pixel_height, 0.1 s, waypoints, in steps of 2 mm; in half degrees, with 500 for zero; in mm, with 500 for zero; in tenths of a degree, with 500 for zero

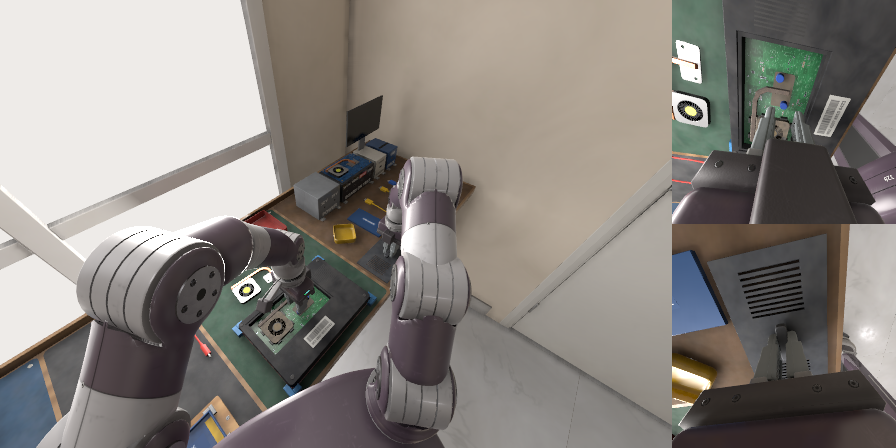R 179 666 538, 0 100 -1, 75 0 -66, 13. L -101 613 323, 0 100 1, 75 0 -66, 26. Base. Camera 1484, 0 71 71, 100 0 0

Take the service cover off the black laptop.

R389250407500501500487 L296302436500500500500 B500500500
